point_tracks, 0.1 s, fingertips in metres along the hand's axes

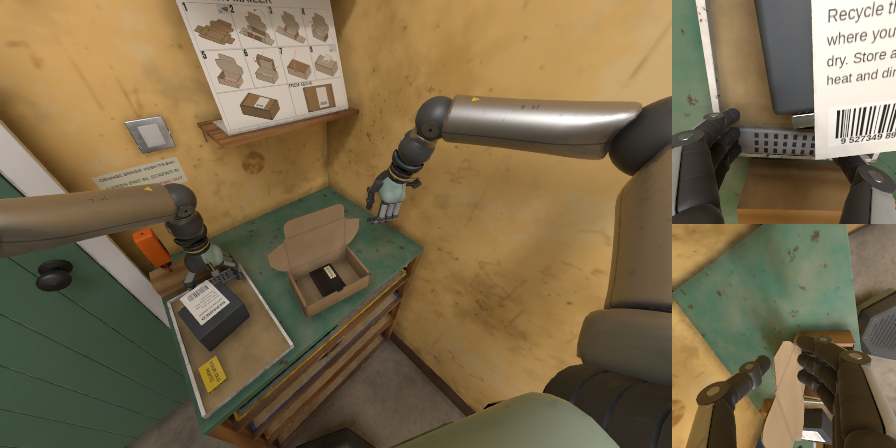R 114 -37 675, -27 57 78, 37 81 -46, 30, tips 0 -25 145, 23 23 147, 0 23 147, -23 22 147. L -366 175 686, -2 76 65, -76 41 -51, 101, tips 0 60 145, 23 -57 147, 0 -59 147, -23 -58 147. Base. Head -16 41. Camera 1465, 0 -75 -66
0: (391.3, 182.4, 0.581)
1: (369.0, 204.1, 0.686)
2: (376.5, 217.2, 0.663)
3 thumb: (0.000, -0.025, 0.145)
4 index: (0.023, 0.023, 0.147)
5 middle: (0.000, 0.023, 0.147)
6 ring: (-0.023, 0.022, 0.147)
10: (201.2, 253.9, 0.608)
11: (194.3, 291.2, 0.655)
12: (234.9, 270.0, 0.716)
13 thumb: (0.000, 0.060, 0.145)
14 index: (0.023, -0.057, 0.147)
15 middle: (0.000, -0.059, 0.147)
16 ring: (-0.023, -0.058, 0.147)
base: (0.000, 0.000, 0.000)
head: (-0.279, 0.714)

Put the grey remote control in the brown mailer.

4 index: (0.023, 0.024, 0.147)
10: (198.3, 255.8, 0.605)
11: (191.5, 293.3, 0.652)
12: (232.5, 271.9, 0.713)
14 index: (0.023, -0.058, 0.147)
15 middle: (0.000, -0.058, 0.147)
